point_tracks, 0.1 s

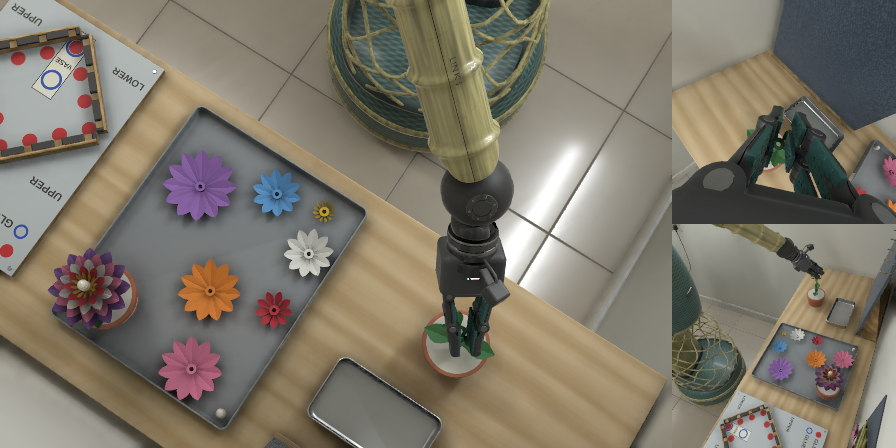R 173 149 1158, 2 83 56, -100 2 -1, 15. Camera 1382, 0 -21 -98
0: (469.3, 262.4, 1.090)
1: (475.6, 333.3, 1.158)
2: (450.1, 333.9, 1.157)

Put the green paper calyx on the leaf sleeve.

0: (475.4, 268.0, 1.100)
1: (481.4, 338.4, 1.166)
2: (457.3, 339.2, 1.166)
